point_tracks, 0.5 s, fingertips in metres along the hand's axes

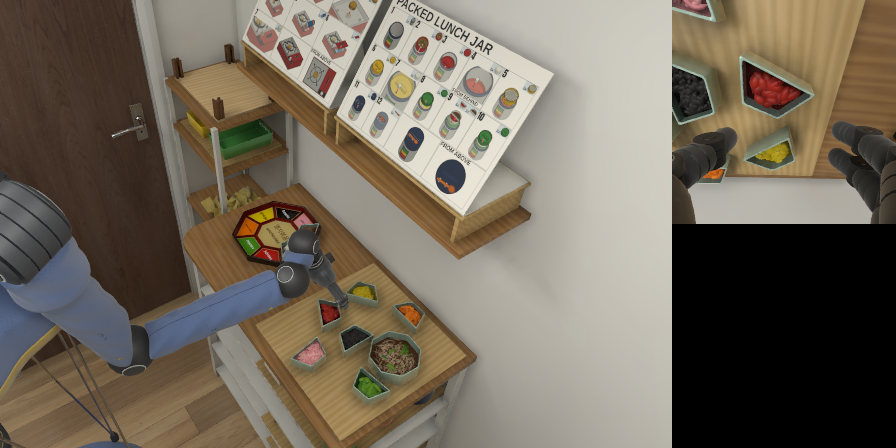R -14 186 1624, 25 52 82, -58 -60 55, 96, tips 0 -60 177, 15 58 178, -15 58 178. Base. Camera 1369, 4 -72 -69
0: (318.6, 269.4, 1.525)
1: (341.9, 302.1, 1.592)
2: (318.7, 275.1, 1.656)
3 thumb: (0.000, -0.060, 0.177)
4 index: (0.015, 0.058, 0.178)
5 middle: (-0.015, 0.058, 0.178)
base: (0.000, 0.000, 0.000)

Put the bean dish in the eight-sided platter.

0: (349.1, 291.4, 1.485)
1: (360.9, 333.3, 1.536)
2: (335.8, 305.0, 1.603)
4 index: (0.015, 0.059, 0.178)
5 middle: (-0.015, 0.059, 0.179)
